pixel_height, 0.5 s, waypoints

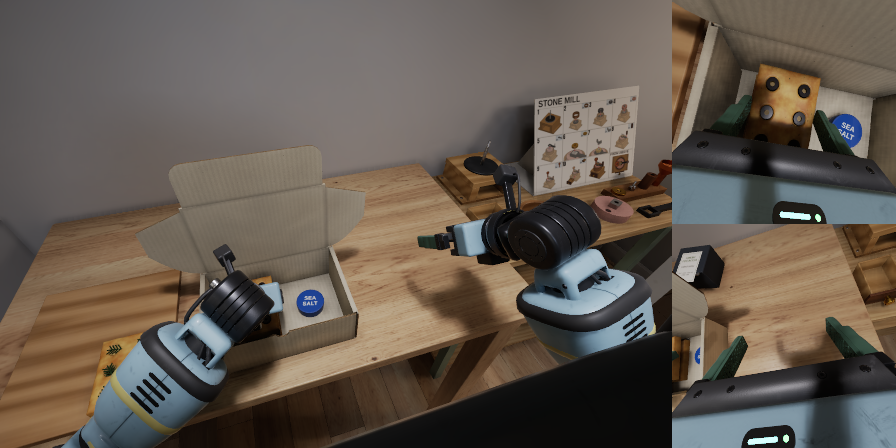R 215 409 413, -20 70 69, 96 0 28, 110. L -163 531 350, -17 81 56, 96 1 27, 86. Base. Camera 585, 0 68 73, 100 0 0

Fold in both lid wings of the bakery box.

L252303049500500500519 B500500500
